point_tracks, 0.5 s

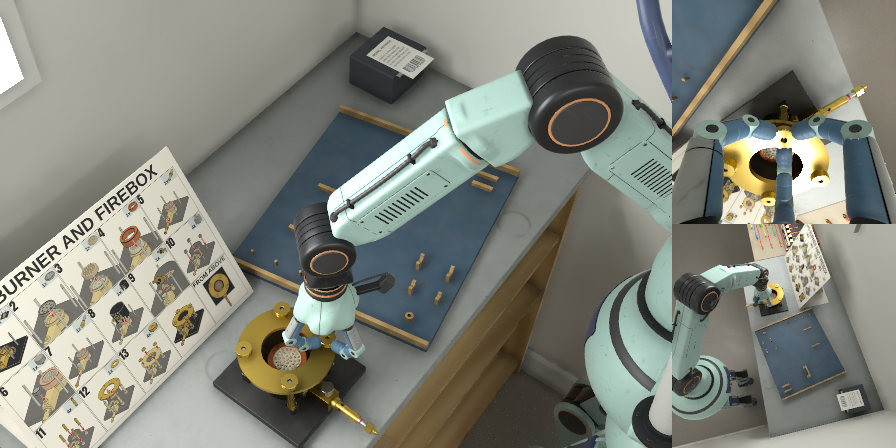R -13 178 1305, 1 63 78, -20 76 -61, 19, tips 0 -18 131, 15 9 132, -15 9 131. Base. Camera 1229, 0 -62 -78
0: (325.3, 296.3, 1.212)
1: (329.3, 330.2, 1.317)
2: (323.8, 352.1, 1.293)
3: (0.000, -0.018, 0.131)
4: (0.015, 0.009, 0.132)
5: (-0.015, 0.009, 0.131)
base: (0.000, 0.000, 0.000)

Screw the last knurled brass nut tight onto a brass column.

0: (326.6, 296.2, 1.211)
1: (335.3, 339.5, 1.306)
2: (319.3, 342.2, 1.303)
3: (0.000, -0.013, 0.128)
4: (0.008, 0.004, 0.127)
5: (-0.008, 0.005, 0.127)
